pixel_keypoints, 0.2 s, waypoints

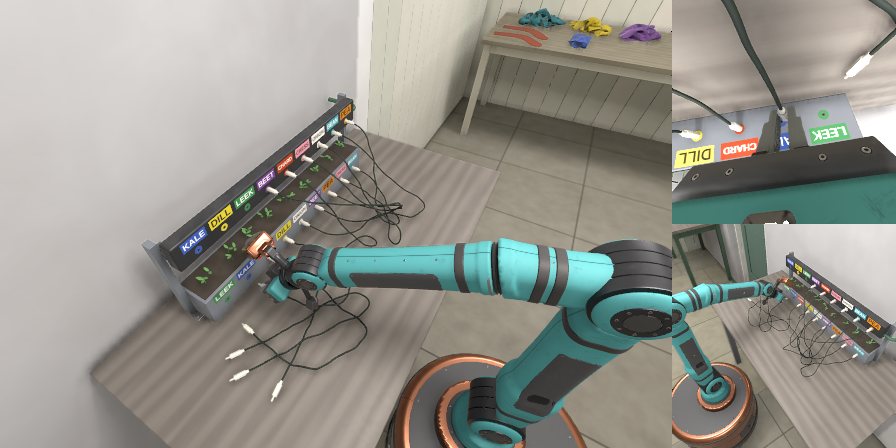R -184 168 918, -60 32 74, -42 66 -63, 12. Camera 833, -2 -69 -72

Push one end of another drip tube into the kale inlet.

R444574517427580517423588526
